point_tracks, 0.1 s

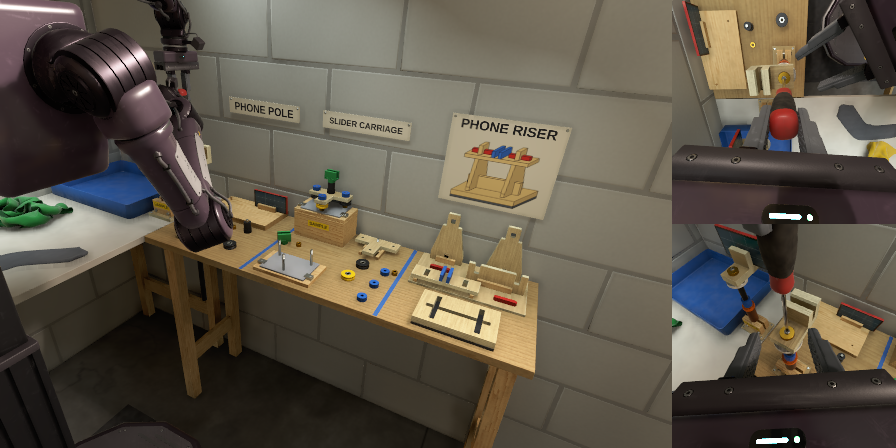R -442 -249 1113, -19 15 97, 98 -3 19, 54. L -445 -365 1124, -5 90 44, -53 35 -77, 28. Base. Camera 649, 5 -90 -44
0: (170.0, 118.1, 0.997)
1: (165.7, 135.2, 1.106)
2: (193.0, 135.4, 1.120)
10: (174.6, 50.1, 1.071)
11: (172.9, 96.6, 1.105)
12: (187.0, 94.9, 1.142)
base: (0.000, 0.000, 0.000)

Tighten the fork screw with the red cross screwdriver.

0: (170.0, 118.0, 0.997)
1: (165.8, 135.2, 1.107)
2: (193.1, 135.4, 1.121)
10: (174.6, 51.5, 1.072)
11: (176.2, 97.1, 1.120)
12: (183.5, 96.8, 1.130)
